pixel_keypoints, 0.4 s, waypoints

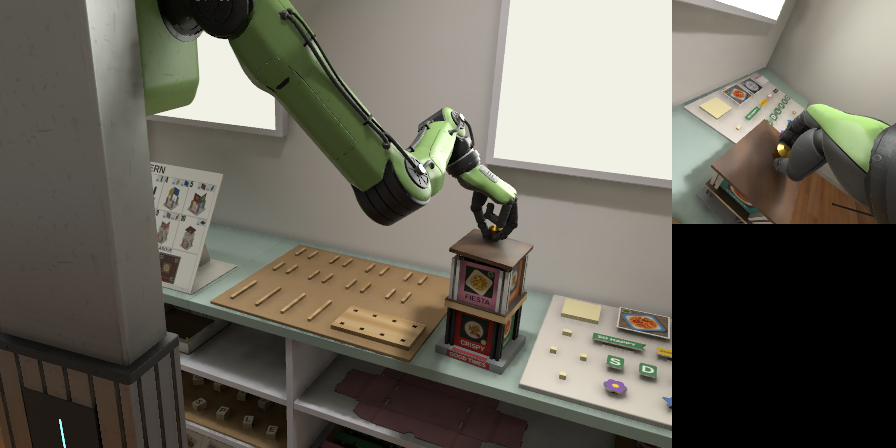R 300 18 1177, 2 93 37, 92 12 -36, 7, tips 16 36 123, 24 62 126, 7 54 124, -10 43 56. Base. Camera 685, 1 -94 -35

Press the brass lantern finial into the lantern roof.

R659425501649513500660515502t502527488i497480492m498489494r500500500 B500500500
